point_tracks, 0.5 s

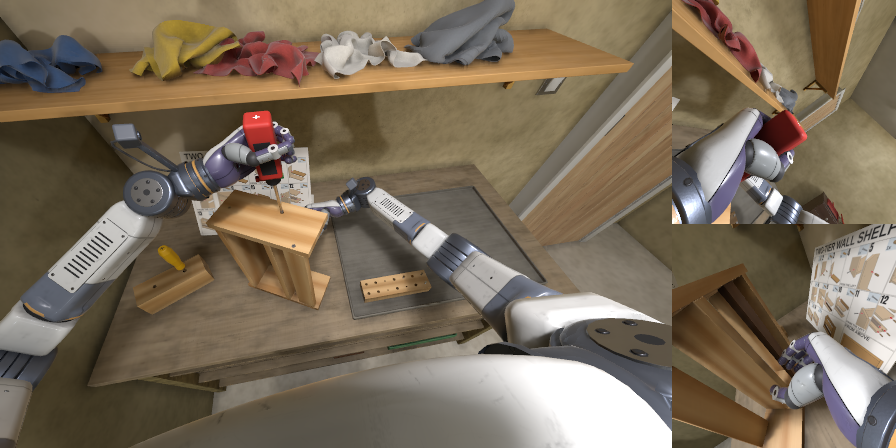R -92 35 696, -44 88 -16, -87 -38 30, 34, tips 15 23 125, 21 71 125, 4 72 125, -13 72 122, -27 74 109. L -76 -127 390, 98 7 -19, -16 84 -52, 0, tips 19 -40 119, 21 -53 120, 6 -43 118, -11 -42 111, -27 -61 110. Base. Head -14 52. Camera 737, 0 -62 -79
0: (322.0, 199.3, 0.715)
1: (311.1, 238.9, 0.688)
2: (295.7, 231.5, 0.704)
3: (0.015, 0.023, 0.125)
4: (0.021, 0.071, 0.125)
5: (0.004, 0.072, 0.125)
6: (-0.013, 0.072, 0.122)
7: (-0.027, 0.074, 0.109)
10: (222.2, 144.3, 0.413)
11: (286.4, 148.8, 0.385)
12: (289.6, 140.5, 0.395)
13: (0.019, -0.040, 0.119)
14: (0.021, -0.053, 0.120)
15: (0.006, -0.043, 0.118)
16: (-0.011, -0.042, 0.111)
17: (-0.027, -0.061, 0.110)
base: (0.000, 0.000, 0.000)
head: (-0.243, 0.908)

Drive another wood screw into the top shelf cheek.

0: (321.8, 199.2, 0.718)
1: (311.1, 238.7, 0.690)
2: (295.5, 231.3, 0.707)
3: (0.015, 0.022, 0.124)
5: (0.004, 0.071, 0.124)
10: (225.7, 150.7, 0.427)
11: (287.3, 155.1, 0.397)
12: (290.6, 147.1, 0.407)
13: (0.020, -0.079, 0.094)
14: (0.020, -0.034, 0.112)
15: (0.005, -0.040, 0.117)
16: (-0.011, -0.041, 0.110)
17: (-0.023, -0.057, 0.109)
head: (-0.241, 0.908)
